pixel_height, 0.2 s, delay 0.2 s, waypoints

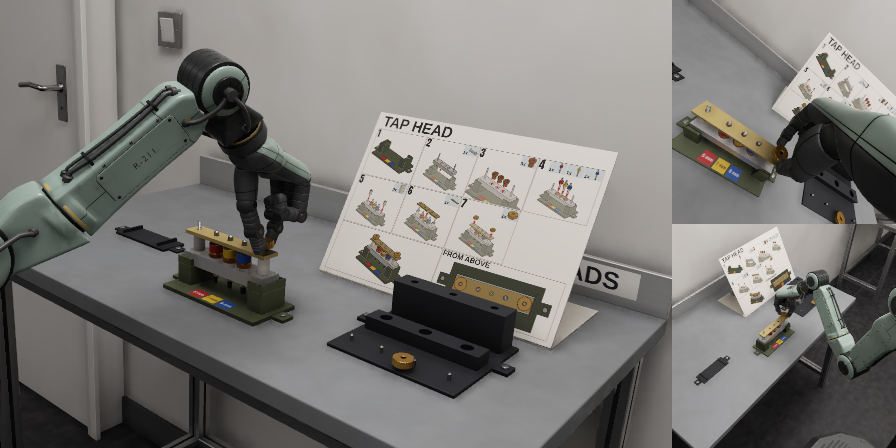R -82 337 1017, 0 100 1, 62 0 78, 8, tips 12 38 149, 26 76 150, 8 54 84, -14 49 75. Camera 453, 2 29 96, 100 -6 0

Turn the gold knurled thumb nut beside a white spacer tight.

R264236117500501500492t510509498i495492498m500500499r500500500
